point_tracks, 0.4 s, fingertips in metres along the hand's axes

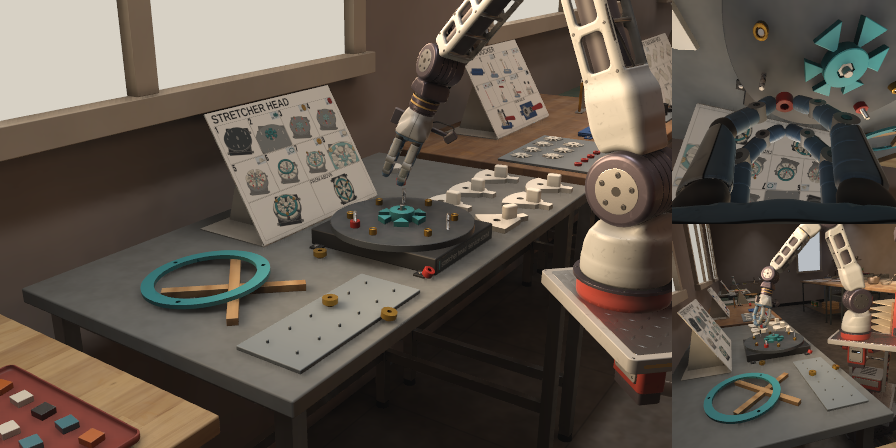R 128 -109 1647, -33 85 41, -26 33 -91, 16, tips 18 -15 147, 18 17 147, -18 8 144, -18 -6 144. Base. Camera 584, -2 -94 -34
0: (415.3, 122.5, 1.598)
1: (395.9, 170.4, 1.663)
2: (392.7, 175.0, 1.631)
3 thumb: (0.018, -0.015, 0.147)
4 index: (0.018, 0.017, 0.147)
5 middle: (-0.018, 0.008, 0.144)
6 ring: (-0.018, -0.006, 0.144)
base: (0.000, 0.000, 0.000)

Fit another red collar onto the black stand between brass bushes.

0: (418.8, 122.6, 1.627)
1: (398.9, 170.6, 1.686)
2: (397.4, 173.3, 1.667)
3 thumb: (0.018, -0.009, 0.145)
4 index: (0.018, 0.007, 0.143)
5 middle: (-0.018, 0.007, 0.144)
6 ring: (-0.018, -0.005, 0.144)
